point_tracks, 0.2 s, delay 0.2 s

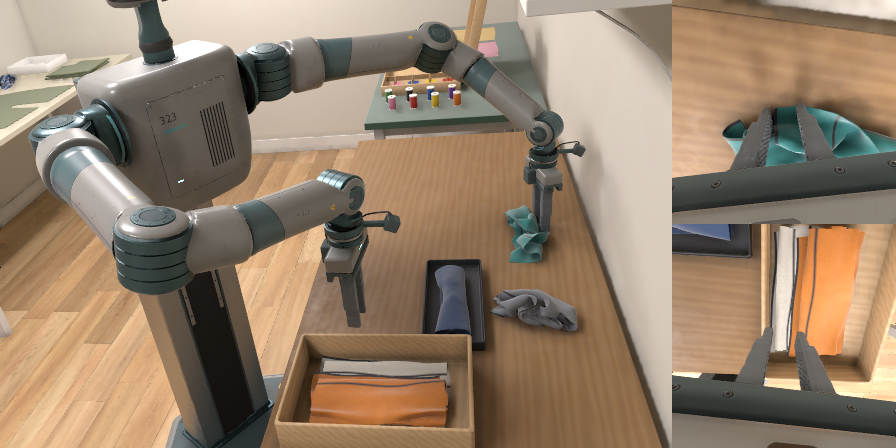R 39 169 1187, 13 86 50, -25 52 -82, 32. L 534 -6 1638, 13 86 49, 10 48 -87, 35. Base. Camera 895, -13 -86 -50
0: (348.0, 260.0, 1.127)
1: (358.6, 304.2, 1.208)
2: (352.4, 321.5, 1.166)
10: (541.9, 179.3, 1.578)
11: (544.4, 225.7, 1.614)
12: (536.4, 215.6, 1.661)
base: (0.000, 0.000, 0.000)

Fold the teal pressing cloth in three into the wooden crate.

0: (348.4, 260.0, 1.127)
1: (358.9, 304.2, 1.208)
2: (352.7, 321.5, 1.166)
10: (541.7, 180.7, 1.580)
11: (544.1, 226.6, 1.617)
12: (536.4, 216.8, 1.662)
